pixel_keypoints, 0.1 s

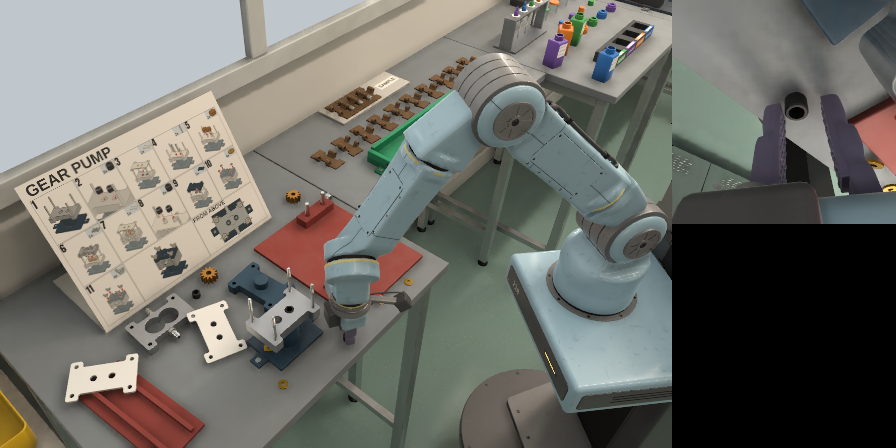R 24 201 1052, 0 73 68, -32 -65 69, 25. Base. Camera 884, 0 -73 -68

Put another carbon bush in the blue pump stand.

R514600499514671508510658491 B500500500
